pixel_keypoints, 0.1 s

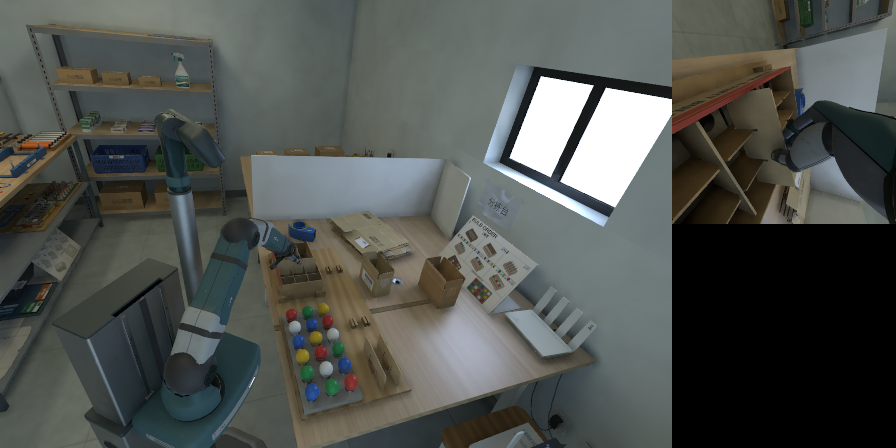R -168 165 1439, 46 62 63, -39 -50 78, 0, tips 15 39 123, 24 53 126, 7 52 126. Base. Camera 1761, 10 -86 -51

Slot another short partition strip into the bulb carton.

R447529502462555500461552501t500512495i499495497m499494496 B500500500
